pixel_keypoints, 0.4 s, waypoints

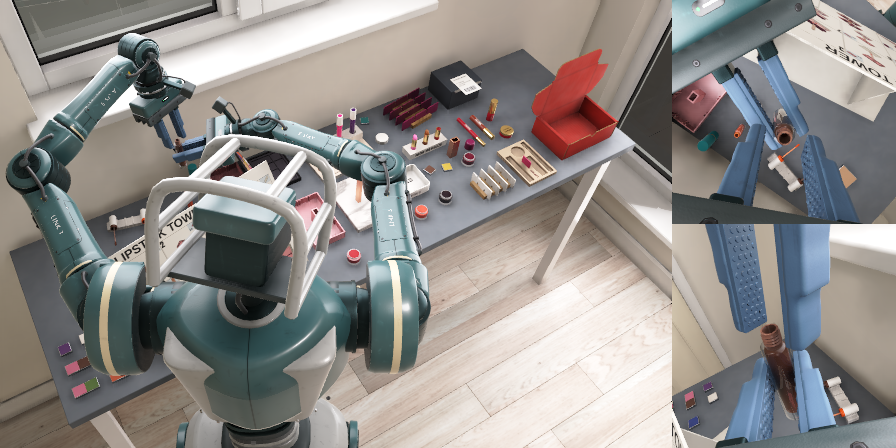R -344 -155 1404, -96 25 15, -12 -79 60, 16. L -347 -186 1370, 14 69 71, -56 65 -51, 29. Base. Camera 1366, 2 -60 -80

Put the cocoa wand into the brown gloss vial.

R394371500344398504344388497 L287314525300387530316368526 B500500500
